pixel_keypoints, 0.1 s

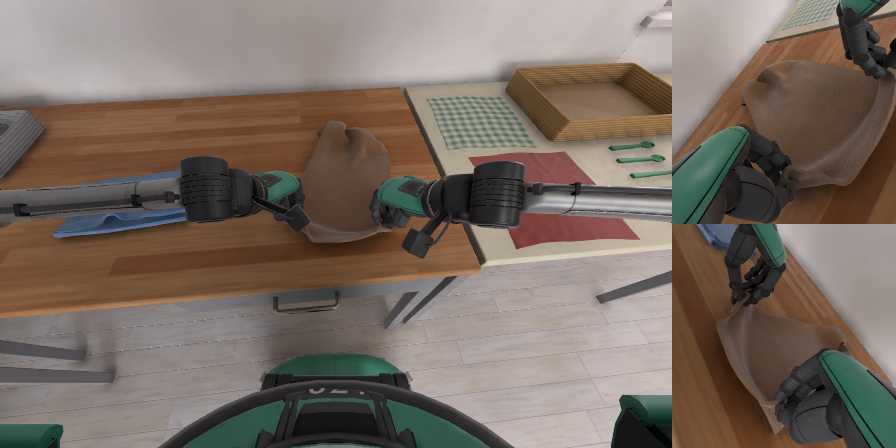R 96 0 480, -4 49 87, -63 -69 36, 0, tips 14 48 121, 19 60 126, 4 50 122, -13 53 122, -28 55 109. L -91 -16 493, 1 51 86, -38 79 -47, 1, tips 16 -43 122, 23 -59 125, 4 -58 125, -13 -53 122, -27 -55 110. Base. Head 0 49. Camera 1266, 0 -55 -84

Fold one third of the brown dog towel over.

R564439497t505522487i500479492m500499499r500500500l500500500 L441424496452490501456481495t503475486i498518493m500508497r500499500l500499500 B500500500 E499499
